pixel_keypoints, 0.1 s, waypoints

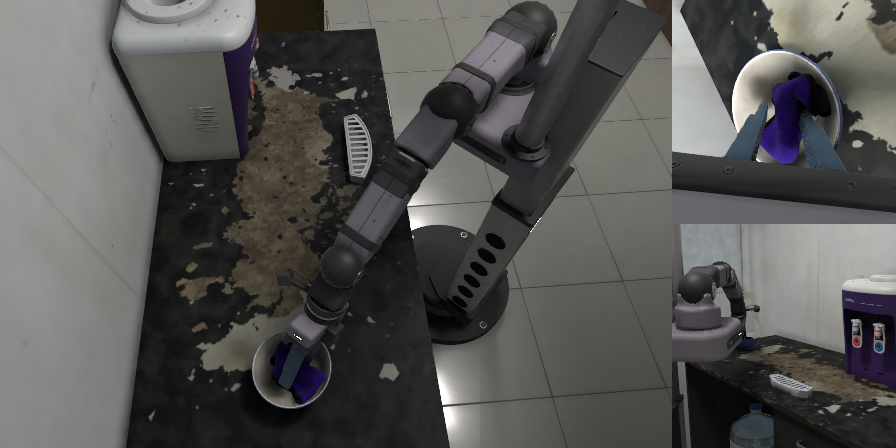R -79 283 929, -32 79 53, 50 -33 80, 46. Camera 989, 0 -51 -86

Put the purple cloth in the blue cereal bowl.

R486627470455710469477679476
